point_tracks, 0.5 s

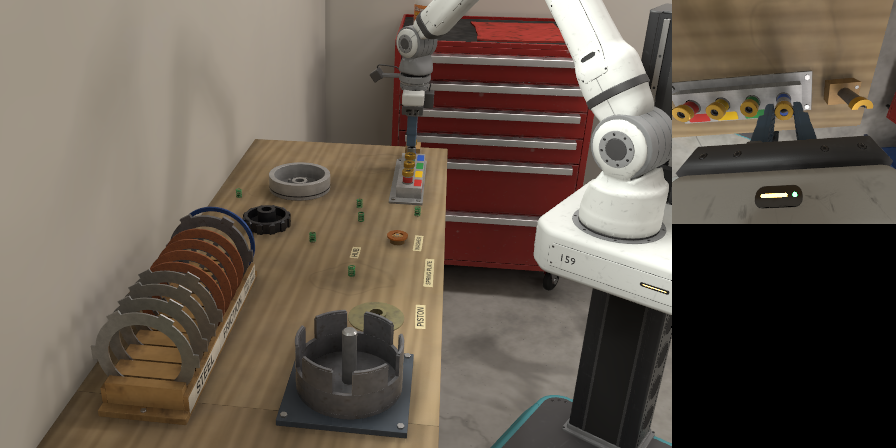R 175 -198 1742, -1 90 44, 14 -44 89, 24. Base. Camera 666, 0 -90 -44
0: (413.3, 86.6, 1.689)
1: (410.1, 140.6, 1.722)
2: (411.0, 134.1, 1.762)
base: (0.000, 0.000, 0.000)

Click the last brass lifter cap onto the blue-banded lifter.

0: (413.1, 94.2, 1.697)
1: (410.1, 145.9, 1.741)
2: (410.5, 142.9, 1.759)
